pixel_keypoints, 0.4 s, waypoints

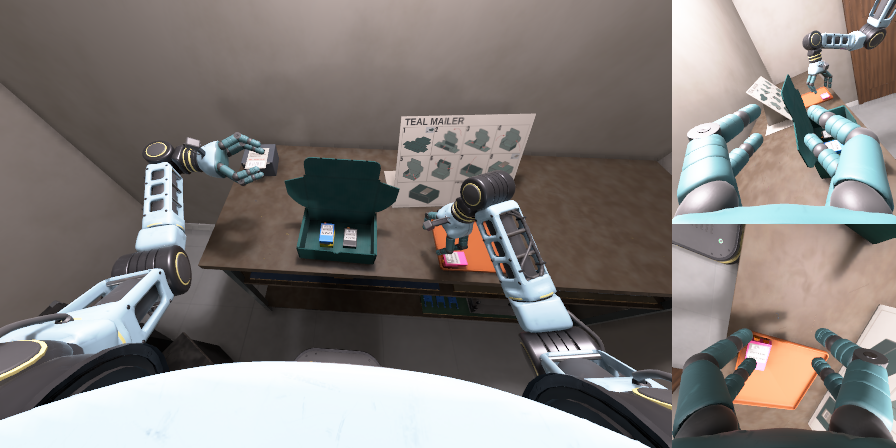R 289 36 630, -1 46 89, -29 -85 44, 64, tips 19 -40 131, 19 40 131, -19 40 131, -19 -40 131. L -199 -160 562, 100 -1 6, 2 99 -14, 48, tips 18 32 130, 19 -32 131, -19 -32 131, -19 32 131. Base. Head 4 56. Camera 1454, 0 -55 -83

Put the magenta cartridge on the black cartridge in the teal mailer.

R648501542630557514622515535t500499500i500501500m500501500r500499500 L372403499420421501421386499t500500500i500501500m500500500r500501500 B500500500
